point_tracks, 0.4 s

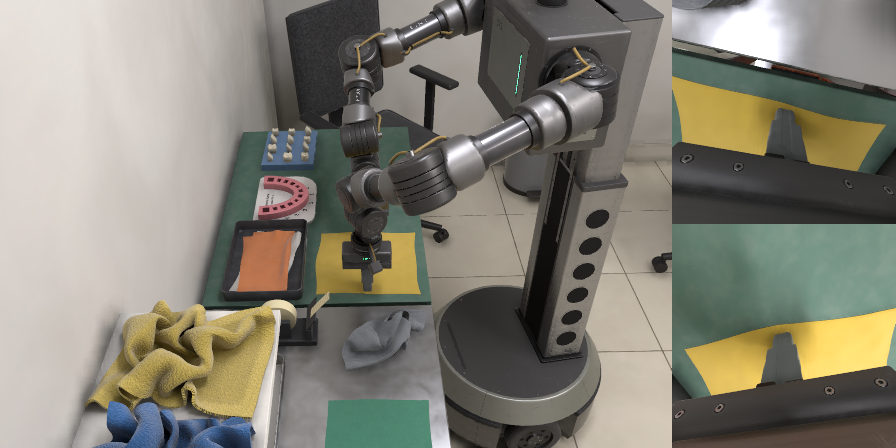R 80 23 1690, 5 77 63, 100 -2 -5, 0. L 75 144 1540, 5 77 63, -100 2 5, 0. Base. Camera 1096, -5 -78 -63
0: (365.1, 194.8, 1.614)
1: (362.1, 232.0, 1.690)
2: (369.8, 231.9, 1.689)
10: (365.6, 246.0, 1.464)
11: (362.4, 284.2, 1.540)
12: (370.8, 284.1, 1.539)
base: (0.000, 0.000, 0.000)

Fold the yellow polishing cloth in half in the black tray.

0: (364.7, 193.3, 1.612)
1: (354.2, 231.0, 1.689)
2: (377.4, 230.5, 1.685)
10: (365.7, 245.2, 1.461)
11: (354.6, 283.7, 1.538)
12: (378.8, 283.3, 1.535)
